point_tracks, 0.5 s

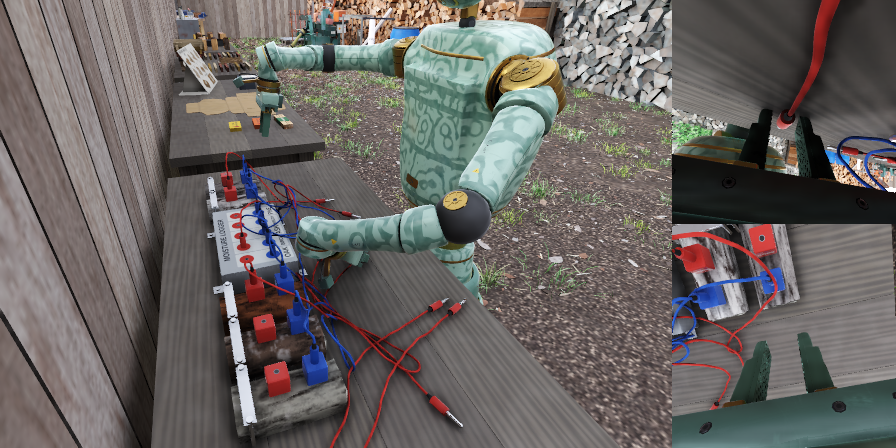R -221 -287 1195, -17 87 47, -32 -50 80, 28. L 57 78 965, 47 25 85, -79 -31 53, 25. Base. Camera 578, 0 -86 -51
0: (266.7, 89.8, 1.138)
1: (264.6, 132.2, 1.175)
2: (261.8, 127.4, 1.214)
10: (335.3, 244.8, 0.863)
11: (350.8, 251.3, 0.977)
12: (365.5, 257.7, 0.953)
base: (0.000, 0.000, 0.000)

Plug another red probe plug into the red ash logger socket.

0: (266.6, 89.9, 1.138)
1: (264.6, 132.3, 1.175)
2: (261.8, 127.5, 1.214)
10: (335.3, 244.8, 0.863)
11: (354.8, 253.1, 0.970)
12: (361.4, 255.9, 0.959)
